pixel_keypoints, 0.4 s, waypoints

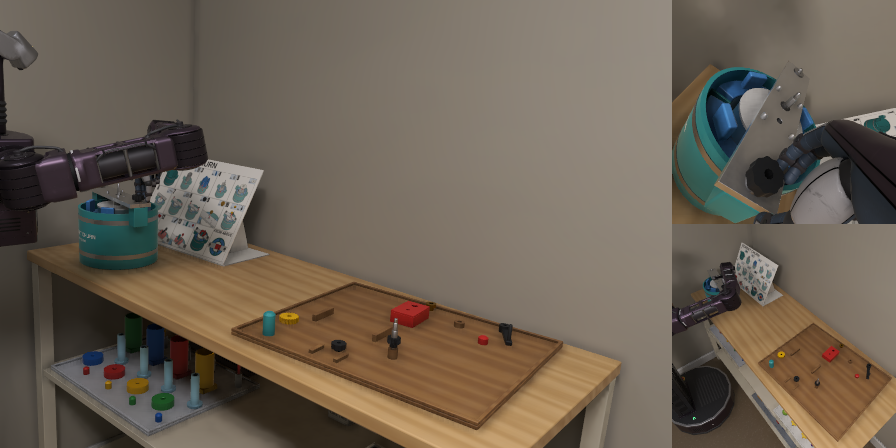R -503 -73 1694, -7 97 22, -56 -22 80, 34, tips 13 16 104, 20 63 105, 5 62 105, -8 33 56, -18 33 50. Base. Camera 547, 7 -97 -22

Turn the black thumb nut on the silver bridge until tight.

R302389497305459499299455495t500500500i500499500m500500500r500500500l500500499 B500500500
